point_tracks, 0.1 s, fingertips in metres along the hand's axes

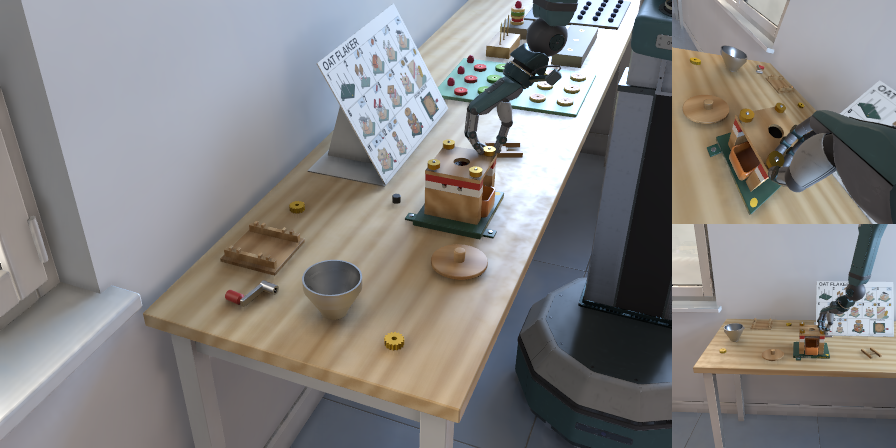R 303 -153 1528, 6 93 35, -100 7 0, 13, tips 14 31 124, 21 63 124, 4 54 123. Base. Camera 849, -5 -84 -54
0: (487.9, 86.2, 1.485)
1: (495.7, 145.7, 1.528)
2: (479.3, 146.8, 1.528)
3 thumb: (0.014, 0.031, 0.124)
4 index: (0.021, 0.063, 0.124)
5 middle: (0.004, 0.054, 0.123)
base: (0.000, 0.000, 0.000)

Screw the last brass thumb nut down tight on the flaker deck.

0: (487.8, 85.6, 1.496)
1: (492.0, 146.4, 1.528)
2: (481.7, 146.6, 1.529)
3 thumb: (0.018, 0.050, 0.117)
4 index: (0.021, 0.055, 0.121)
5 middle: (0.004, 0.051, 0.123)
